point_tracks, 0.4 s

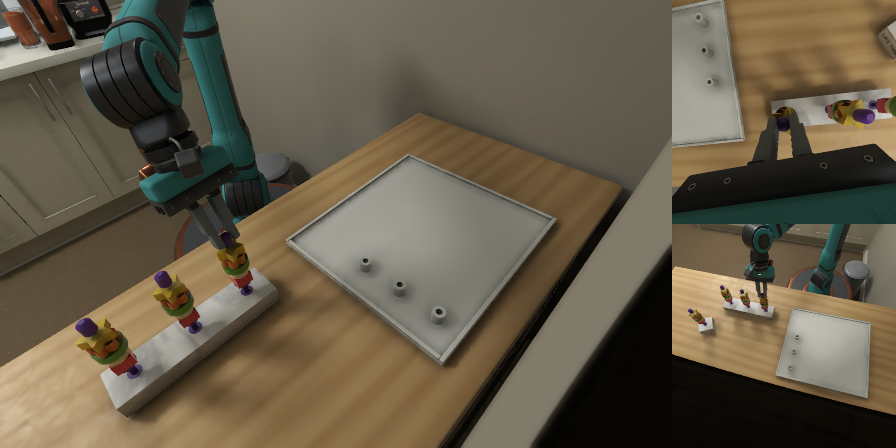R -167 17 523, 32 81 49, -64 56 -53, 17. Camera 540, -6 -72 -70
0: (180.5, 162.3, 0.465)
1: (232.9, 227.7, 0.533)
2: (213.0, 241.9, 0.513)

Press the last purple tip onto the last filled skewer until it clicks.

0: (180.8, 162.3, 0.465)
1: (237.7, 224.2, 0.538)
2: (208.1, 245.5, 0.509)
